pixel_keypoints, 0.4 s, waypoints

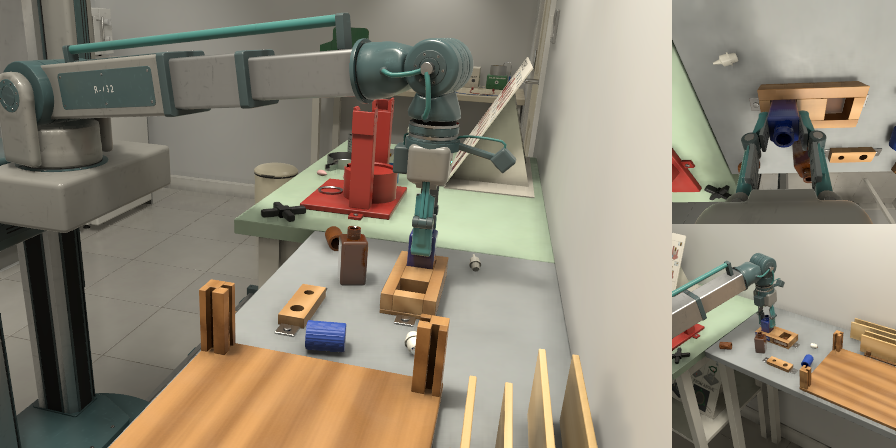R 120 20 821, -4 94 33, -27 31 -91, 35. Camera 345, 4 -94 -33

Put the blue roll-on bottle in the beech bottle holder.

R594396502590512512582539490
